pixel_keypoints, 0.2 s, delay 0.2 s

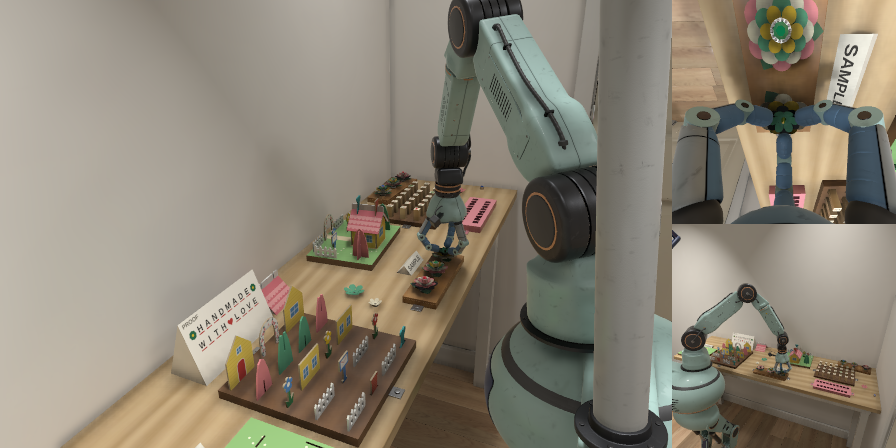R 268 66 1273, 5 92 40, -53 -32 79, 27, tips 0 -21 132, 19 10 132, -18 11 132. Base. Camera 616, -5 -92 -39

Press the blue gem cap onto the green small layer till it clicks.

R609459498613530501601523494t500505501i496498501m504498501 B500500500
